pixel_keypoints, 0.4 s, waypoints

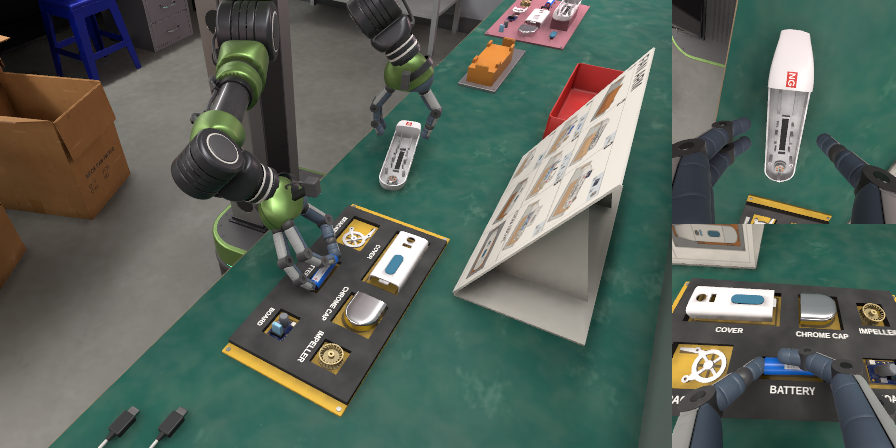R -15 58 801, 58 78 23, -41 52 -75, 34, tips 0 -27 143, 12 2 138, -12 47 147. L 133 -189 1020, 0 75 66, 96 18 -21, 71, tips 0 45 146, 12 -44 147, -12 -43 147. Base. Camera 603, 0 -75 -66

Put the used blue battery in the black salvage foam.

R443460497497536499482569494t500498500i500503500m500502500 L570299525589385522542374524t500500499i500499500m500499500 B500500500
